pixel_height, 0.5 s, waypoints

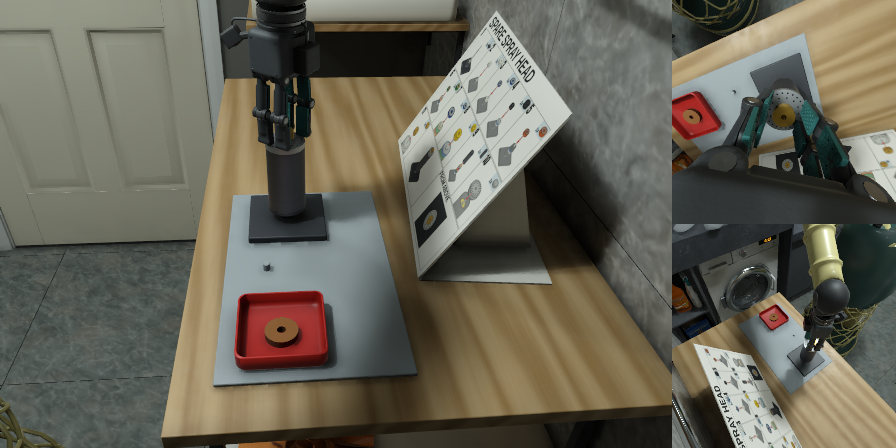R -65 370 742, 0 100 1, 52 -1 85, 38. Camera 540, 1 59 81, 100 -2 0

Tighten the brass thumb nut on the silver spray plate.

R283126172500366499500
